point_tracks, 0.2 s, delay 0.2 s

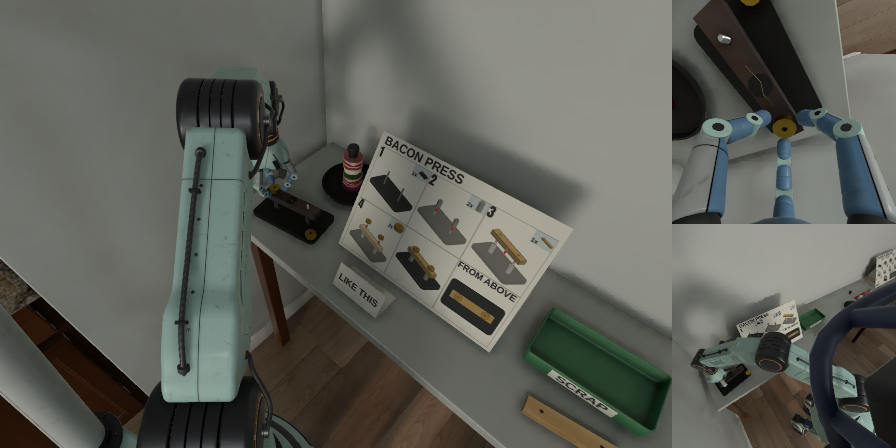R -157 -97 1043, 1 65 76, -100 -5 6, 35, tips 0 -26 147, 22 13 147, -22 13 147. Base. Camera 811, -1 -65 -76
0: (267.2, 148.1, 0.952)
1: (284.5, 185.6, 1.042)
2: (263.1, 184.6, 1.045)
3: (0.000, -0.026, 0.147)
4: (0.022, 0.013, 0.147)
5: (-0.022, 0.013, 0.147)
base: (0.000, 0.000, 0.000)

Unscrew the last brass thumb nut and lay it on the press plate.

0: (267.2, 148.1, 0.952)
1: (282.4, 185.5, 1.042)
2: (265.2, 184.8, 1.045)
3: (0.000, -0.021, 0.147)
4: (0.017, 0.010, 0.147)
5: (-0.017, 0.010, 0.147)
